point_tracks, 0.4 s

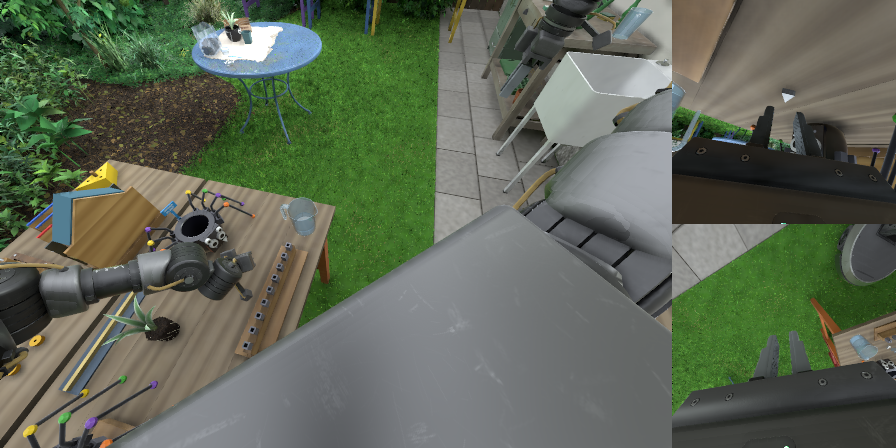R 428 -337 561, -12 48 87, -45 75 -48, 16. L -309 111 723, -19 -8 98, -94 29 -16, 28. Base. Camera 717, 0 -54 -84
0: (552.3, 29.3, 0.457)
1: (506.7, 85.0, 0.570)
2: (505.4, 91.7, 0.552)
10: (229.3, 267.5, 0.606)
11: (231.7, 259.8, 0.719)
12: (246.8, 255.0, 0.727)
base: (0.000, 0.000, 0.000)

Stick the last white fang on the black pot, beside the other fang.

0: (552.3, 29.4, 0.457)
1: (506.7, 85.0, 0.570)
2: (505.4, 91.7, 0.553)
10: (232.6, 272.3, 0.610)
11: (232.1, 260.5, 0.720)
12: (247.3, 255.6, 0.729)
